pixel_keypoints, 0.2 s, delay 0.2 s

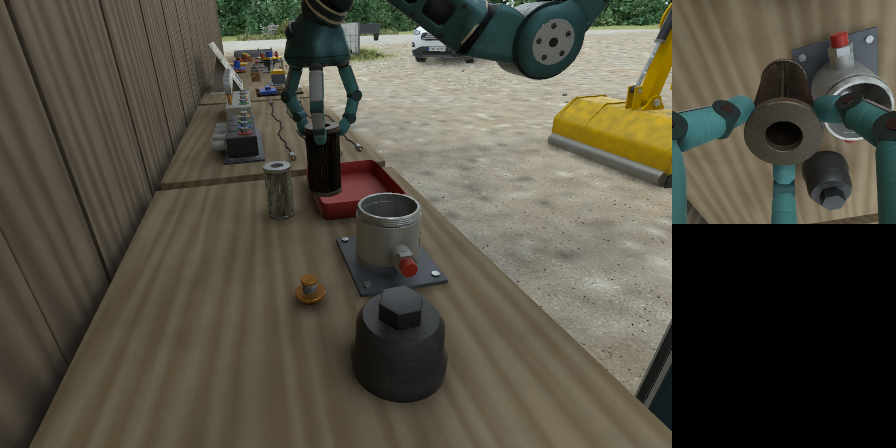R -22 -149 607, 4 89 46, 84 22 -50, 49, tips 0 -33 152, 28 16 153, -28 16 152. Base. Camera 364, -3 -88 -47

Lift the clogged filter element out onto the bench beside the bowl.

R458306590452412576476419590t500511496i481490492m519491493 B500500500
